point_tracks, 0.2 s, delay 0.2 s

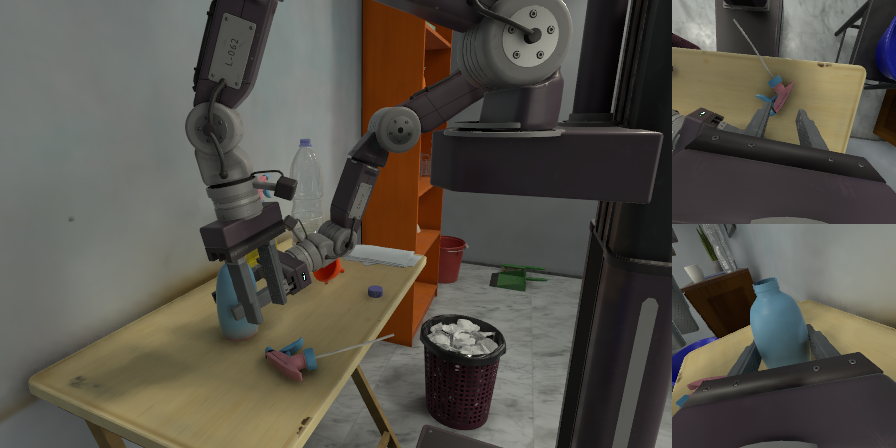R -191 142 706, -74 43 -52, -64 -19 74, 69. L -103 121 587, 20 94 29, -52 35 -78, 44. Camera 388, -1 -96 -27
0: (282.5, 269.6, 0.769)
1: (239.8, 311.3, 0.673)
2: (217.9, 294.3, 0.739)
10: (244.2, 228.9, 0.552)
11: (250.6, 315.6, 0.563)
12: (279.0, 293.6, 0.612)

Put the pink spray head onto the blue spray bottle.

0: (282.5, 269.7, 0.769)
1: (239.0, 310.8, 0.676)
2: (218.5, 294.8, 0.737)
10: (254.8, 247.6, 0.563)
11: (279.0, 330.5, 0.568)
12: (287.3, 306.9, 0.628)
